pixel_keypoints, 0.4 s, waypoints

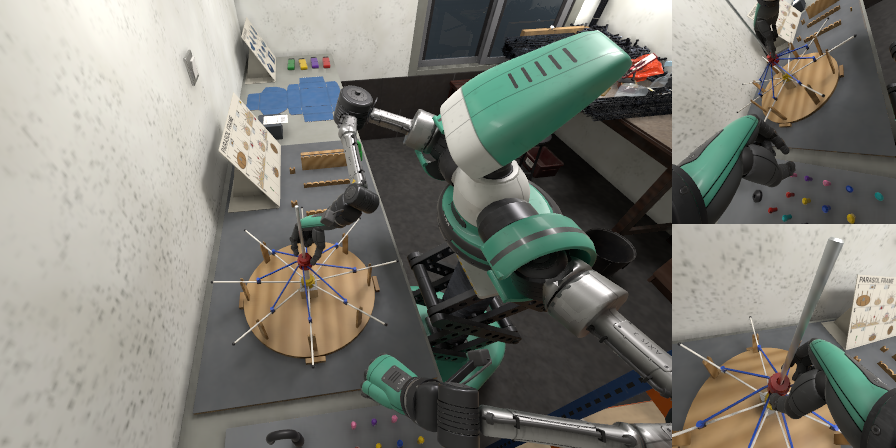R -79 80 802, -21 88 42, -84 -38 39, 23, tips 15 20 125, 15 74 125, 6 44 74, -10 40 66, -22 39 60. L 98 313 600, 2 69 73, 67 53 -52, 4, tips 15 -33 125, 15 -61 126, 7 -44 74, -10 -40 66, -21 -39 60. Base. Camera 826, -2 -69 -73

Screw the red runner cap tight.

R458479508477541516458547485t500500500i500500500m500500500r500500500l500500500 L558708501554748503546736498t500500500i500500500m500500499r500500500l500500500 B500500500
